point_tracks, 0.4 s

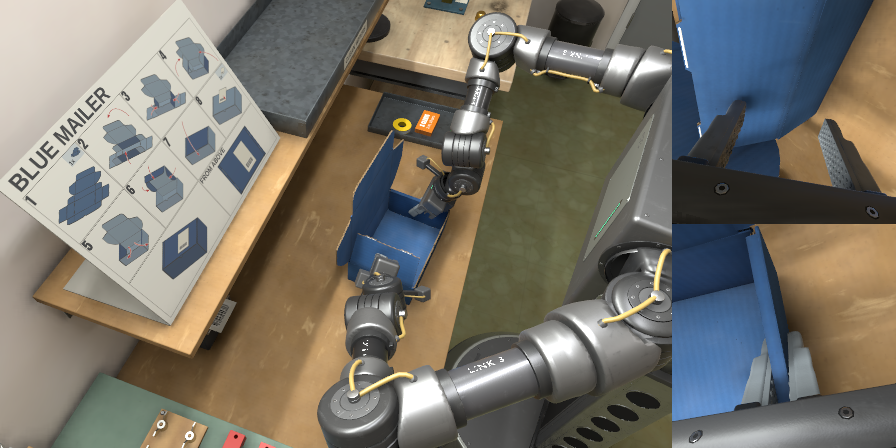R 206 -38 1311, -42 36 83, 45 -72 53, 9. L 84 109 1111, -2 -14 99, -34 93 13, 65. Base. Camera 1073, 0 -59 -80
0: (442.4, 189.3, 1.211)
1: (412.5, 212.4, 1.303)
2: (416.6, 204.5, 1.319)
10: (378.8, 287.0, 0.992)
11: (366.5, 290.4, 1.116)
12: (379.9, 254.5, 1.106)
base: (0.000, 0.000, 0.000)

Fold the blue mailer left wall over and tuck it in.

0: (442.4, 189.4, 1.211)
1: (413.2, 211.3, 1.305)
2: (416.0, 205.9, 1.316)
10: (393.2, 271.8, 1.035)
11: (372.0, 283.7, 1.150)
12: (385.4, 251.7, 1.157)
